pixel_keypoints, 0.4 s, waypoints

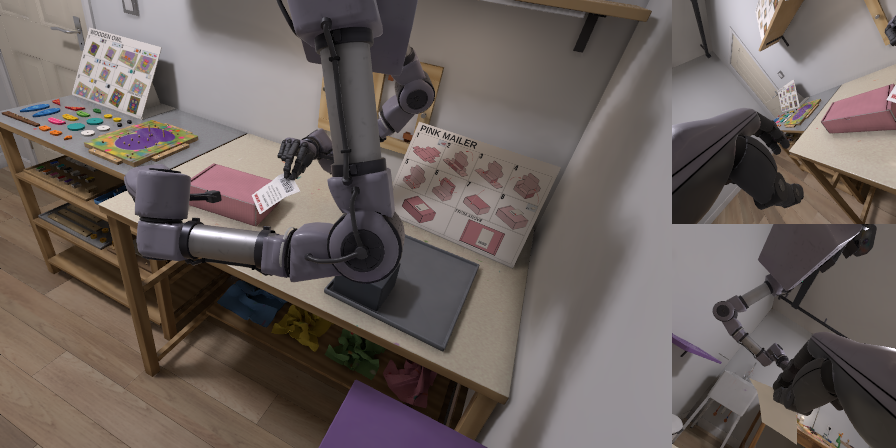R -111 -121 998, -33 84 -44, -8 -48 -87, 0, tips 15 39 124, 21 49 125, 5 51 125, -12 43 56, -28 40 50. L -345 -36 793, -31 51 80, 40 84 -38, 52, tips 15 -14 125, 23 -80 126, 5 -81 126, -11 -40 66, -27 -38 60. Base. Camera 676, 12 -82 -56

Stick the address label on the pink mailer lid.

R435363524407412538403404540t502515495i499495498m500495498r500500500l500499501 L324415500331492501322452499t500500500i500500500m500500500r500500500l500500499 B500500500
